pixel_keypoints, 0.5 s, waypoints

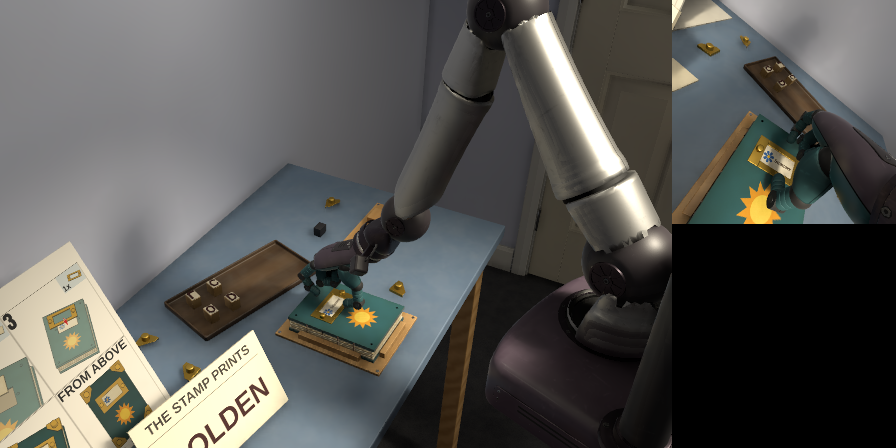R -9 135 1249, -4 83 56, -88 -29 36, 30, tips 16 16 108, 16 76 108, 6 45 63, -10 42 57, -22 41 51. Base. Camera 887, 0 -81 -58

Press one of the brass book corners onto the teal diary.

R389525467408618469381602472t500501499i500501499m500499511r500498507l500499507 B500500500
